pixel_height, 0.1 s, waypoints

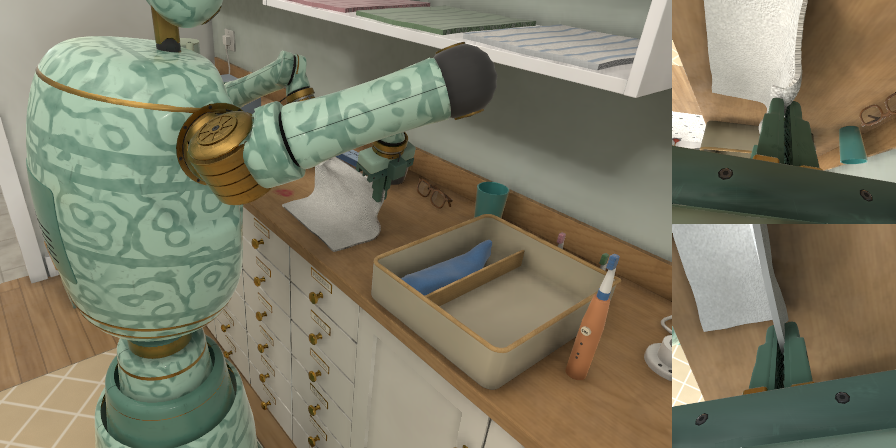R 108 485 990, -4 96 28, 82 -12 56, 3. L -17 465 1158, 39 84 -37, 78 -9 63, 3. Base. Camera 600, 2 49 87, 100 -3 0

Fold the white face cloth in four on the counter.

R385198097498499503502 L328158118493502498499 B500500500
